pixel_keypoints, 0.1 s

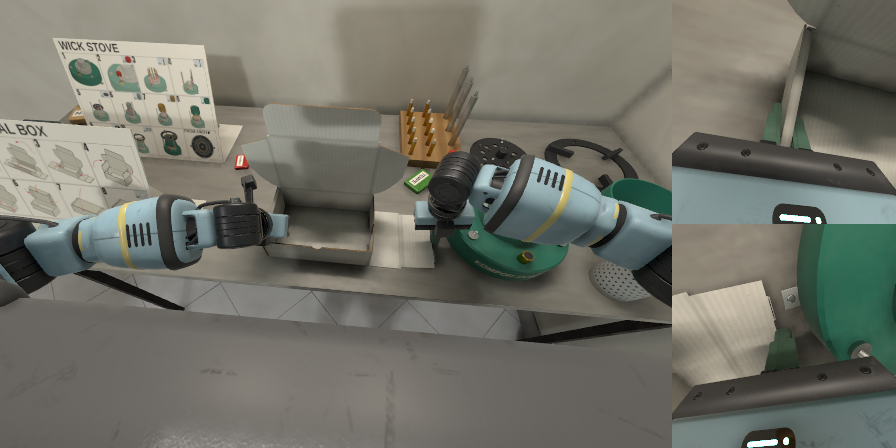R 245 34 587, 18 55 82, 98 -2 -21, 0. L -153 -2 602, 5 -2 100, 100 8 -4, 9. Base. Head 5 58. Camera 533, 0 -53 -85

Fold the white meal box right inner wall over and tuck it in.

R606470477590515483602515481 L423507524444502520436501519 B500500500
